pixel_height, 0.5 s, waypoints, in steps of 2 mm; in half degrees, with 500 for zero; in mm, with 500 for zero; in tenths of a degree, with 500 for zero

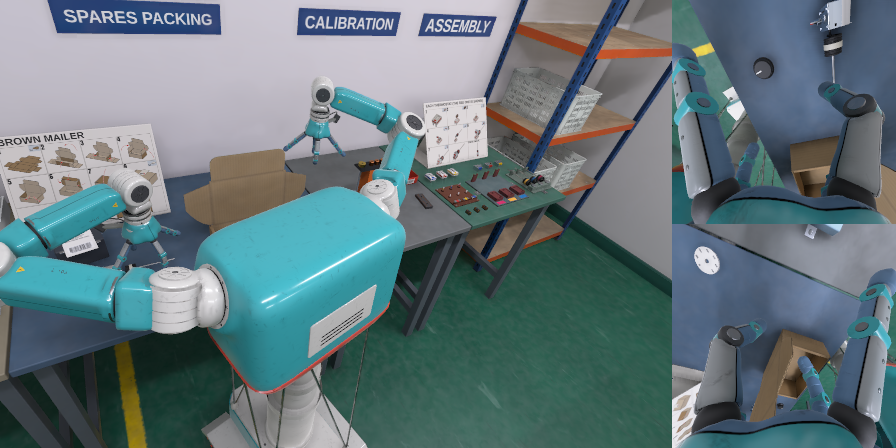R 14 619 1116, -1 100 0, 8 0 -100, 54, tips 0 -34 127, 95 0 110, 0 33 127, -96 0 109. L -384 736 702, 0 100 1, -86 0 50, 95, tips 0 54 123, 96 0 109, 0 -54 124, -96 0 109. Base. Camera 1663, 9 63 78, 99 -14 0

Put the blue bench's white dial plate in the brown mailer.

R314154522500500500572t500461496i502500499m500539497r500500500 L147255463500500500501t500501500i500500500m500499500r500500499 B501500500
